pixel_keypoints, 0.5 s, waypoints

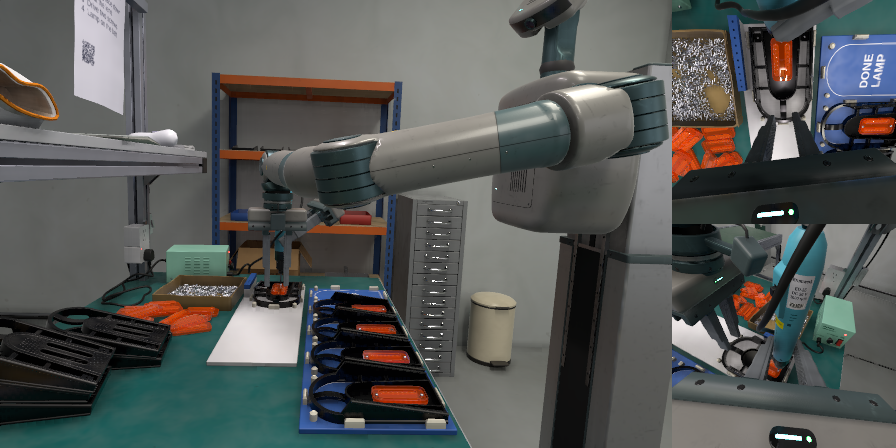R -140 40 1093, -79 57 -24, -38 -14 92, 36. L -137 129 966, -3 99 13, 99 1 17, 31. Base. Camera 328, 4 -99 -13

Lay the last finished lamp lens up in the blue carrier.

R482487501448528505443523497 L442505507451581505430580511 B500500500
